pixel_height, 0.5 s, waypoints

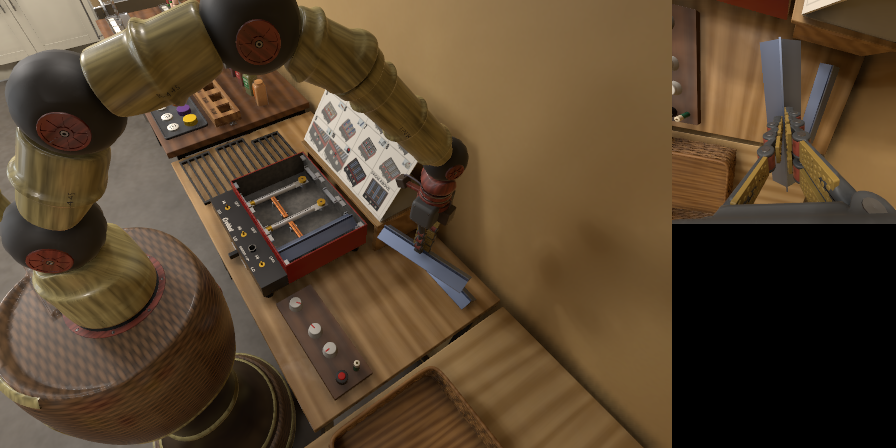R 203 743 528, 2 100 0, 67 -1 74, 2. Base. Camera 946, 0 78 62, 100 0 0

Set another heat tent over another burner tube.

R377201285499450501498 B500500500
